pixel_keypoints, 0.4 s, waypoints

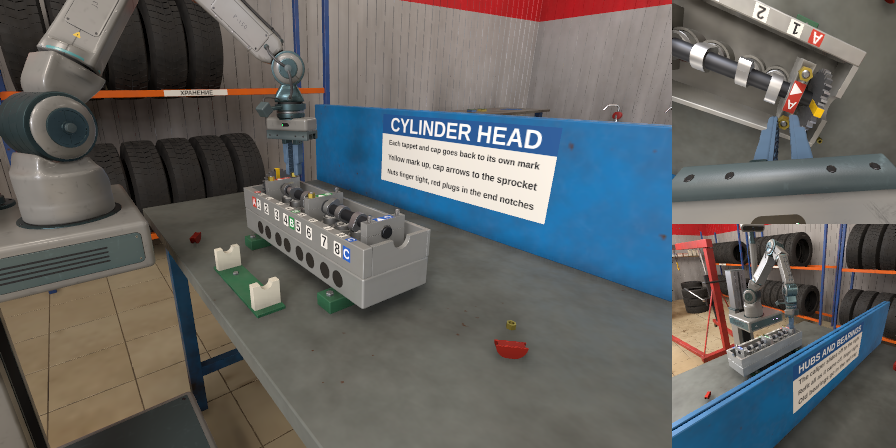R -101 -131 912, 2 94 35, -88 -15 45, 12. Base. Camera 1156, -1 -94 -34

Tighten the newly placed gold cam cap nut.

R454342500464420497450419503 B500500500
